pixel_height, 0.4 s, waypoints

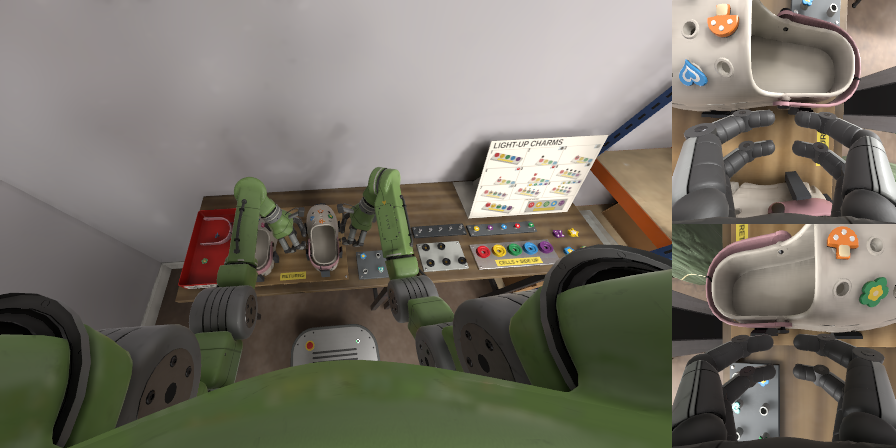R 38 705 350, -38 89 -23, -10 21 97, 19, tips 19 -18 131, 18 17 131, -18 17 131, -18 -17 131. L -122 705 333, 42 89 -15, 9 -21 -97, 19, tips 18 18 131, 18 -17 131, -18 -17 130, -18 17 130. Base. Head -5 60. Camera 777, 0 87 50, 100 0 0

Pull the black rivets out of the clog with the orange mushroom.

R344240055501501500493t500505500i500496500m500496500r500504500 L300242063501500500501t500500500i500499500m500500500r500500500 B500500500 E501500
